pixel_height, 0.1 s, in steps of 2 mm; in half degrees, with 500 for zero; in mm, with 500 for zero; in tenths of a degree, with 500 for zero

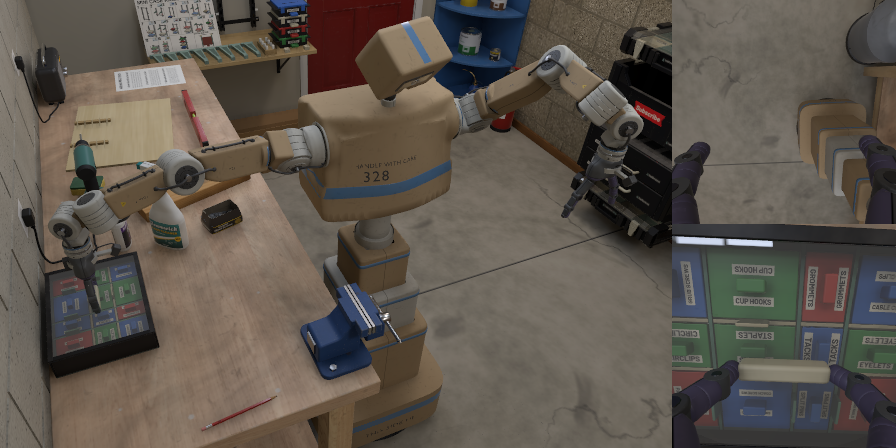R -568 1004 941, -1 100 0, 40 0 -92, 73, tips 0 -45 146, 0 45 146. L 650 818 1096, 0 100 0, -92 0 -40, 126, tips 0 75 146, 0 -74 147. Base. Camera 1965, 1 63 78, 100 -2 0

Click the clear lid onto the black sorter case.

R095296477500500500485t500526495i500461491 L589205574 B500500500
